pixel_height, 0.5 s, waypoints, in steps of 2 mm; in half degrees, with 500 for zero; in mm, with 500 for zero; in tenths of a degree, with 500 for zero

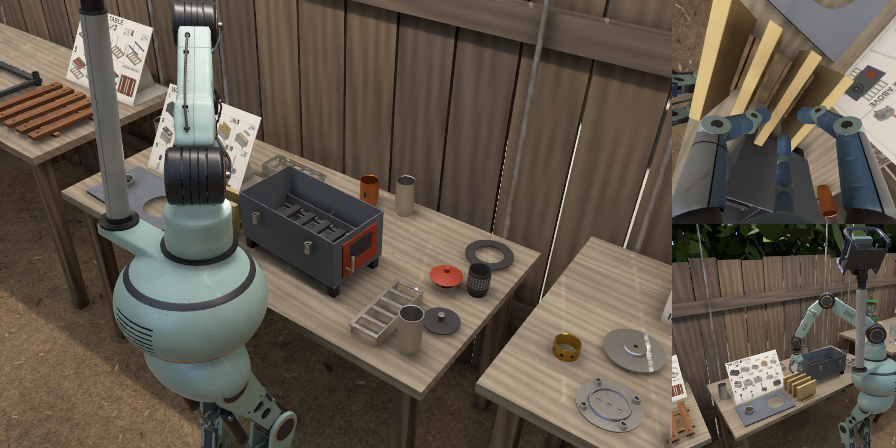R -359 1076 1720, 0 100 0, 57 0 82, 35, tips 0 -26 146, 22 13 147, -22 13 147. Base. Camera 1902, 0 58 81, 100 0 0

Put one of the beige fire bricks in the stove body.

R215195388501501500501t500501500i501500500m500500500 B500500500
